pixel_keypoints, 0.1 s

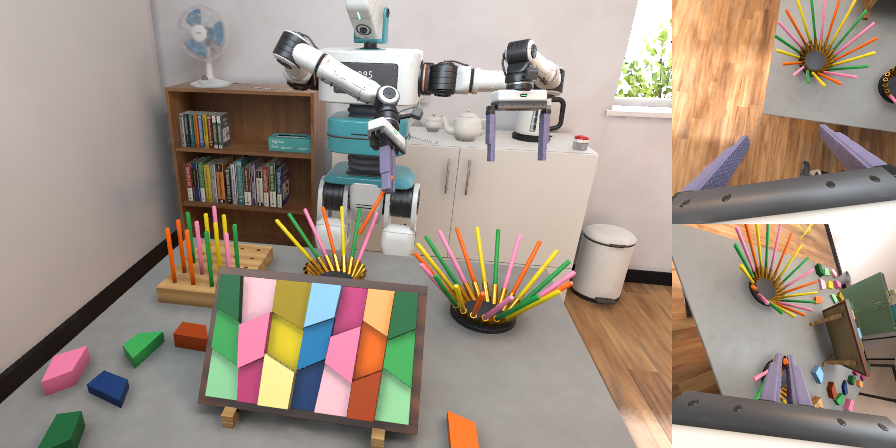R 131 -92 1172, -2 94 -35, -54 -30 -78, 9. L 471 -176 1215, 2 99 14, -99 3 -11, 128. Base. Camera 598, 1 -92 -39

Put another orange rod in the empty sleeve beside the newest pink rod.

R557406513560471510558467515 L680328500651399500705397500 B500500500
